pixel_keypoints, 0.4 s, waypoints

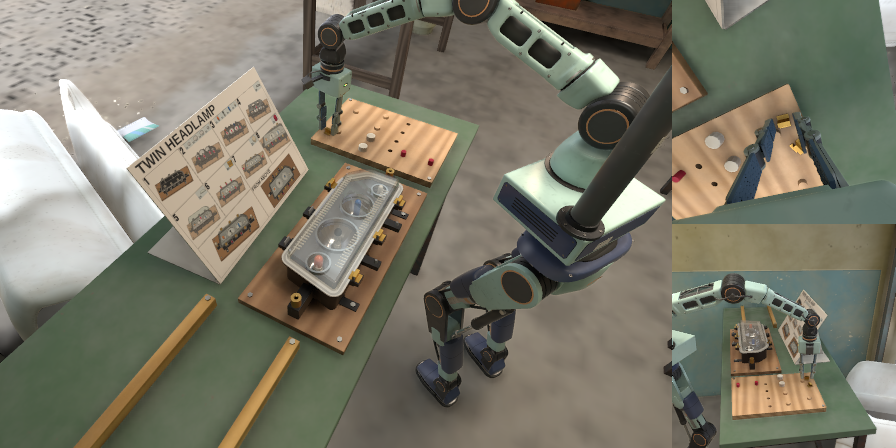R -22 -298 1264, -6 66 75, -80 -48 36, 33. Base. Camera 765, 6 -67 -74

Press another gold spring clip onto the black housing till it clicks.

R494298500496354504488349496
